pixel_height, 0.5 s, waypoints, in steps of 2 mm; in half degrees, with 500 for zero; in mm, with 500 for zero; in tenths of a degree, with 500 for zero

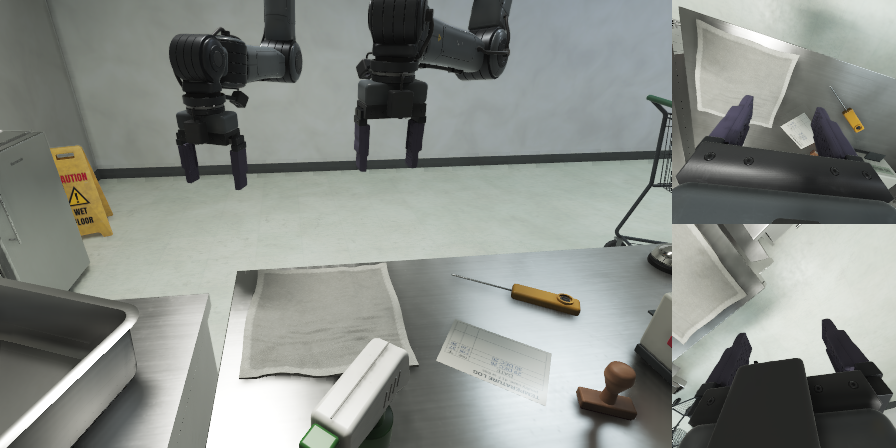R -224 260 669, 0 100 0, -95 0 30, 94. L 85 198 594, 0 100 0, 98 0 22, 76. Base. Camera 1344, 0 47 88, 100 -1 0

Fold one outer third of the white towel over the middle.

R230171552500553500446 L387159571500434500453 B500500500
